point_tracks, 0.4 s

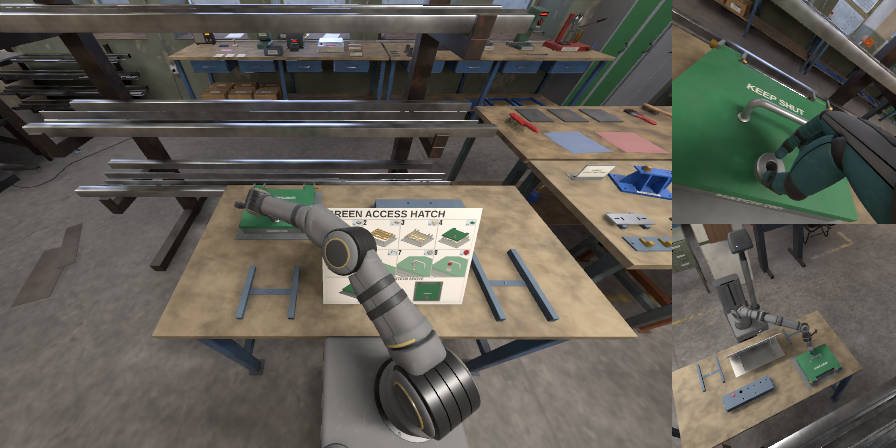R -222 -27 826, -18 60 78, 34 -71 62, 10, tips 13 24 104, 14 55 105, 6 37 56. Base. Head 0 49. Camera 677, 0 -66 -75
0: (273.8, 192.8, 0.732)
1: (272.8, 218.4, 0.817)
2: (276.9, 212.9, 0.835)
3: (0.013, 0.024, 0.104)
4: (0.014, 0.055, 0.105)
5: (0.006, 0.037, 0.056)
base: (0.000, 0.000, 0.000)
head: (0.000, 0.851)

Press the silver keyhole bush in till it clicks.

0: (273.2, 191.9, 0.729)
1: (272.9, 216.9, 0.817)
2: (275.7, 213.2, 0.829)
3: (0.015, 0.041, 0.098)
4: (0.016, 0.035, 0.097)
5: (0.006, 0.037, 0.057)
head: (-0.002, 0.850)
